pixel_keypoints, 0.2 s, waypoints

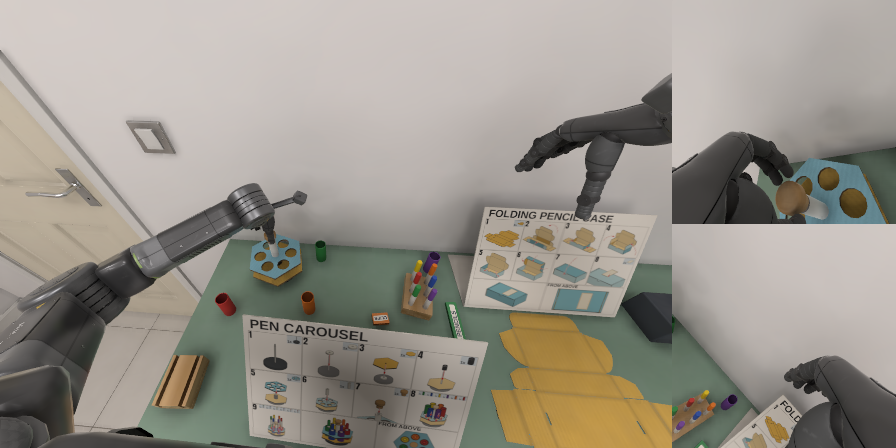R 335 -60 378, 0 69 72, -17 -71 68, 96, tips 15 -12 123, 21 106 124, 4 106 125, -13 107 122, -28 104 102. L -188 26 688, 1 69 72, 38 67 -64, 38, tips 16 -20 124, 24 -73 125, 6 -73 125, -10 -40 66, -21 -39 59. Base. Head 5 46. Camera 690, 0 -69 -72

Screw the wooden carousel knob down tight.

R776321502t500500500r500500500 L424464501438519511428506491t500500500i500500500m500500500r500500499l500500500 B500500500 E500500
